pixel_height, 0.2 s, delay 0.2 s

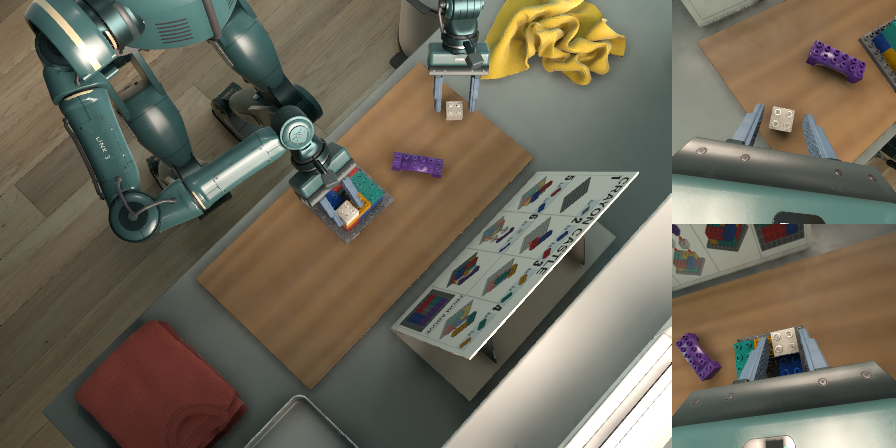R -8 1638 568, 43 78 -44, -71 0 -70, 41. L 202 1668 793, -1 81 -59, -100 0 1, 54. Base. Camera 1711, -2 95 31, 100 2 0

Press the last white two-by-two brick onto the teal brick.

R345209074500500500500 L453106033500500500466 B500500500
